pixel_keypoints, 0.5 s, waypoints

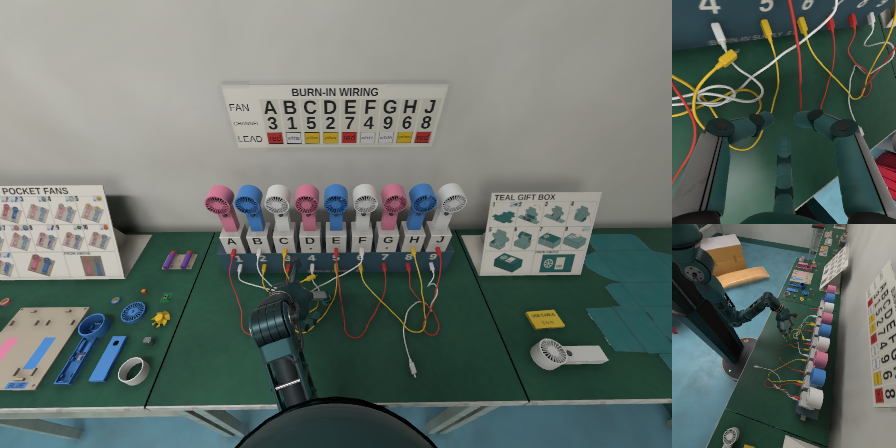R -49 210 704, 47 31 83, 68 47 -56, 29, tips 0 -23 152, 20 12 153, -20 11 153. Base. Head 0 46. Camera 757, 0 -70 -72

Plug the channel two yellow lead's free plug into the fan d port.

R469555610471559603478585614t500500500i500500500m500500500
